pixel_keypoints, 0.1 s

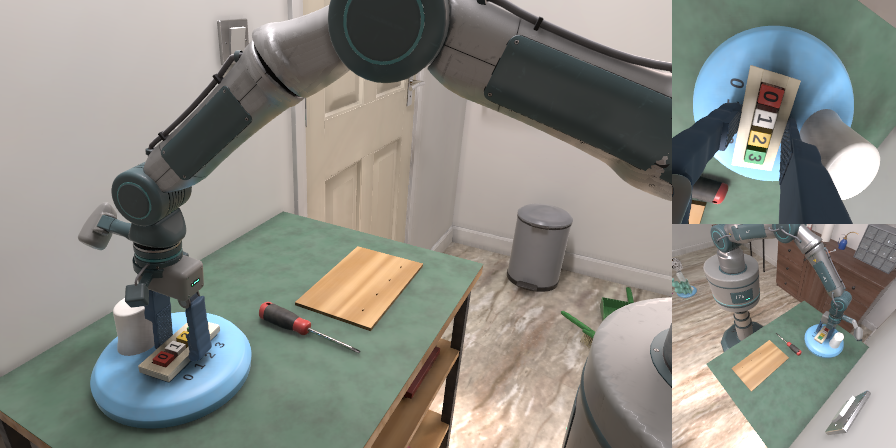R -259 175 766, -8 88 46, -92 -25 31, 52. Base. Camera 551, 1 -90 -43

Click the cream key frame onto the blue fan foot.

R326578506348685508315666504 B500500500
